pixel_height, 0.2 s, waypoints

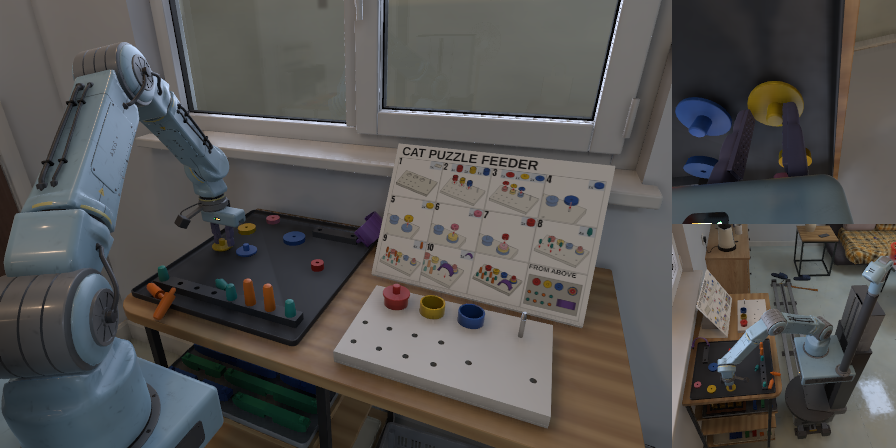R -313 502 966, 0 100 0, -90 0 43, 29. Base. Camera 532, -1 44 90, 100 3 0

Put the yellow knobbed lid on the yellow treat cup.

R219238030501500500471 B500500500
